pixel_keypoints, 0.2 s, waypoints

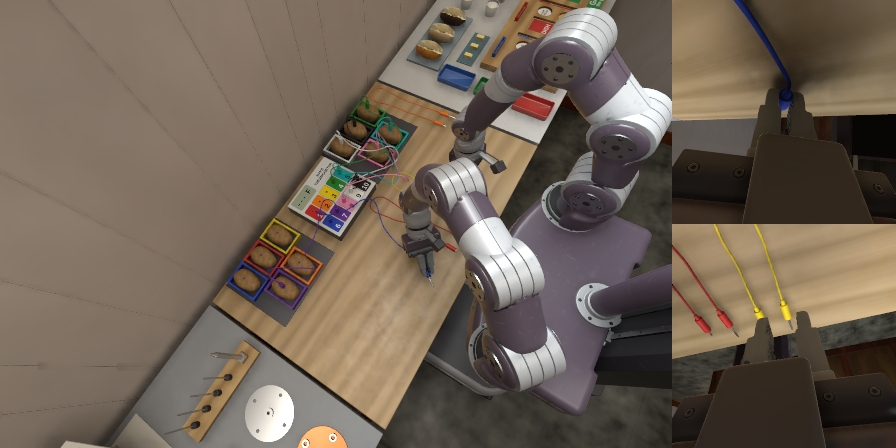R 367 -119 986, 28 49 83, 62 -75 24, 25. L 256 128 996, 26 84 48, 95 -30 1, 11. Base. Camera 1017, -12 -38 -92

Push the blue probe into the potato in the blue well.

R630393499625444500633427500 L583507456591556469585559468 B500500500
